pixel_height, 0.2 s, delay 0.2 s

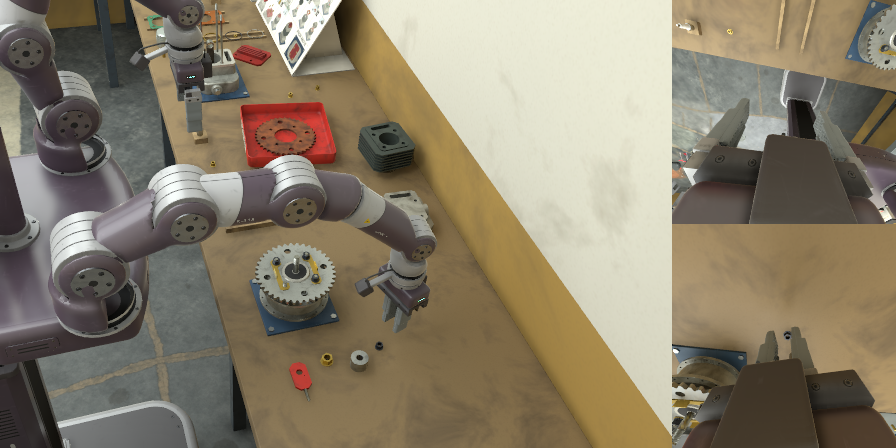R 211 1135 927, -1 100 0, 61 1 -80, 22. L -213 888 1224, 1 100 1, 32 1 -95, 94. Base. Camera 1199, 6 69 72, 100 -9 0

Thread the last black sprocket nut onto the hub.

R392323052499496499500 L188109311 B500500500
